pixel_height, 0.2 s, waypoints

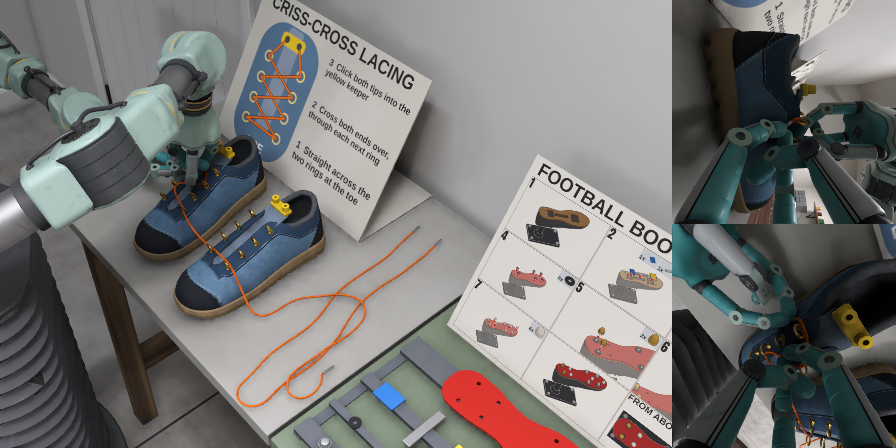R -244 896 1046, -16 99 7, 93 17 -34, 12, tips 0 24 111, 7 4 145, -9 5 147. L -257 919 1093, 87 6 -49, 27 -89 37, 10, tips 0 -28 103, 5 -2 144, -5 -2 145. Base. Camera 1000, 0 70 72, 100 0 0

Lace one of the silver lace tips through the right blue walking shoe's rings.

R189173100500500500510t500500501i514506506m501500500 L187164081500500500501t500500498i489503492m501496497 B500500500
